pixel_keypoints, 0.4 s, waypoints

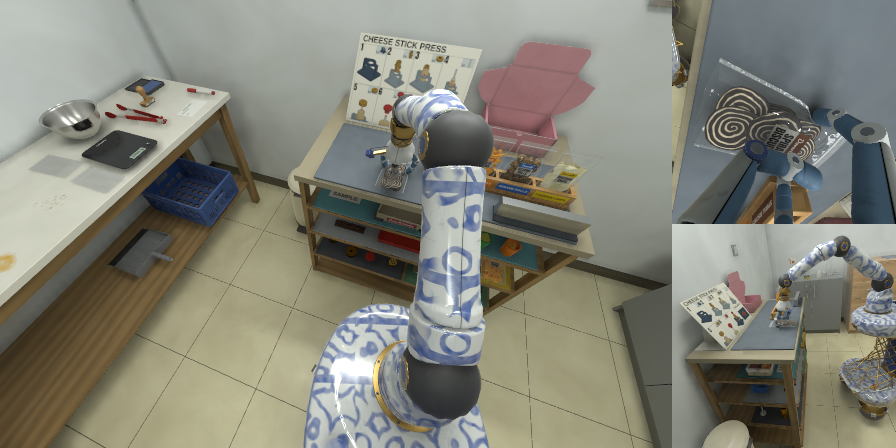R 198 -173 872, 8 44 90, 36 -85 38, 63, tips 0 28 102, 39 22 147, -39 22 147. Base. Camera 1436, 0 -58 -82

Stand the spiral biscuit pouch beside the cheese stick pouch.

R563377478555428483562403479t500500500i498499499m501499499 B500500500
